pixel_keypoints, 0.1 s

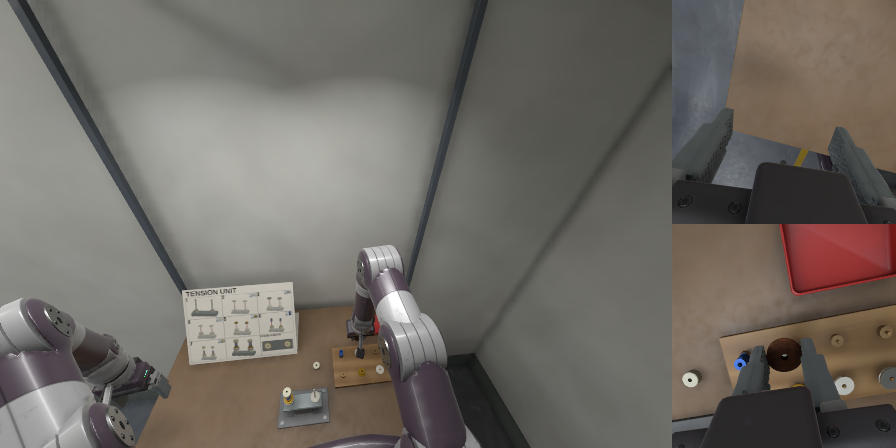R 84 430 864, 0 66 75, 100 -7 6, 33. L -516 463 603, 0 83 56, 97 -13 19, 94. Base. Camera 960, 0 -83 -56

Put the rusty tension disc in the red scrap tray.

R531643545523656546532653545 L285725500 B500500500
